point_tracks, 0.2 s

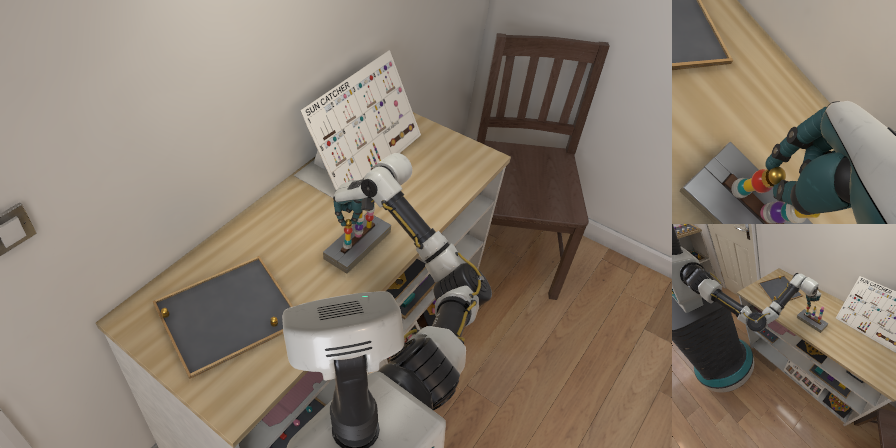R 32 -9 1576, 0 69 72, -90 -31 30, 0, tips 7 36 125, 24 55 126, 6 44 69, -10 41 61, -22 40 56. Base. Camera 2063, 0 -70 -72
0: (347.9, 185.1, 1.489)
1: (350.8, 220.6, 1.573)
2: (343.7, 218.2, 1.579)
3: (0.007, 0.036, 0.125)
4: (0.024, 0.055, 0.126)
5: (0.006, 0.044, 0.069)
6: (-0.010, 0.041, 0.061)
7: (-0.022, 0.040, 0.056)
base: (0.000, 0.000, 0.000)

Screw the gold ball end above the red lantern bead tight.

0: (348.0, 185.1, 1.489)
1: (350.9, 220.6, 1.573)
2: (343.9, 218.2, 1.579)
3: (0.016, 0.043, 0.123)
4: (0.019, 0.048, 0.123)
5: (0.006, 0.044, 0.070)
6: (-0.010, 0.041, 0.062)
7: (-0.021, 0.040, 0.057)
